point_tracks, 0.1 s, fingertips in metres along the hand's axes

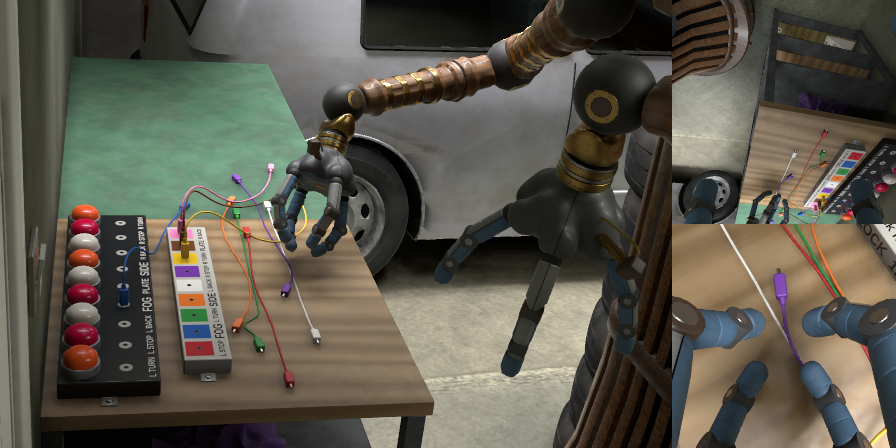R -61 31 1882, -27 92 -28, -56 8 82, 48, tips 0 -34 179, 33 0 178, 0 34 179, -34 0 179. L 230 95 1200, -18 80 57, -36 49 -79, 195, tips 0 110 179, 110 0 179, 0 -110 179, -110 0 179. Base. Camera 885, 10 -90 -42
0: (319.6, 180.1, 1.915)
1: (311.5, 238.5, 1.854)
2: (291.6, 241.1, 1.910)
3 thumb: (0.000, -0.034, 0.179)
4 index: (0.033, 0.000, 0.178)
5 middle: (0.000, 0.034, 0.179)
6 ring: (-0.034, 0.000, 0.179)
10: (564.6, 222.3, 1.131)
11: (512.1, 359.5, 1.115)
12: (550.6, 256.9, 1.286)
13 thumb: (0.000, 0.110, 0.179)
14 index: (0.110, 0.000, 0.179)
15 middle: (0.000, -0.110, 0.179)
16 ring: (-0.110, 0.000, 0.179)
base: (0.000, 0.000, 0.000)

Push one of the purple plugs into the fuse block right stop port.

0: (316.5, 184.2, 1.902)
1: (309.9, 243.9, 1.842)
2: (289.4, 246.1, 1.897)
4 index: (0.034, 0.000, 0.179)
10: (565.4, 221.9, 1.131)
11: (512.9, 359.1, 1.115)
12: (551.3, 256.6, 1.286)
